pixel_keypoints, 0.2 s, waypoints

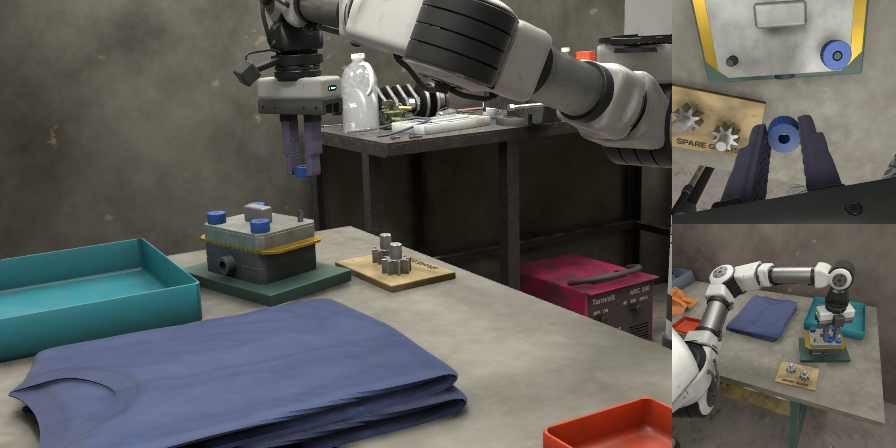R -45 -79 1195, 5 97 22, -80 -9 59, 24. Base. Camera 328, -6 -97 -22

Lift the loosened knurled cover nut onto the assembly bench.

R465280525473410528465407520 B500500500
